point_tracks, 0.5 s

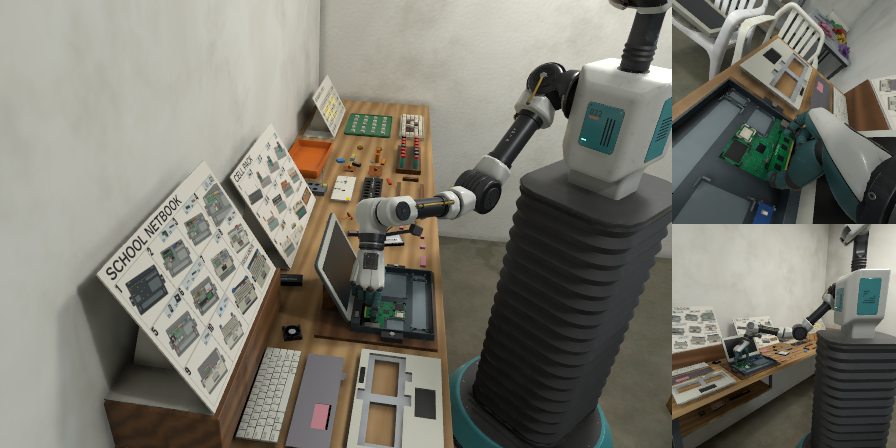R 90 197 1218, 0 87 50, -13 49 -86, 43, tips 14 7 124, 15 85 125, 6 45 63, -10 42 56, -22 41 51. Base. Camera 810, 3 -87 -50
0: (375.1, 264.1, 1.158)
1: (374.1, 297.9, 1.245)
2: (372.2, 314.6, 1.191)
3: (0.014, 0.007, 0.124)
4: (0.015, 0.085, 0.125)
5: (0.006, 0.045, 0.063)
6: (-0.010, 0.042, 0.056)
7: (-0.022, 0.041, 0.051)
base: (0.000, 0.000, 0.000)

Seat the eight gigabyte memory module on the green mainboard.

0: (374.7, 265.2, 1.159)
1: (373.5, 300.8, 1.239)
2: (372.1, 313.5, 1.198)
3: (0.015, 0.020, 0.124)
4: (0.015, 0.072, 0.125)
5: (0.006, 0.044, 0.063)
6: (-0.010, 0.042, 0.057)
7: (-0.021, 0.041, 0.052)
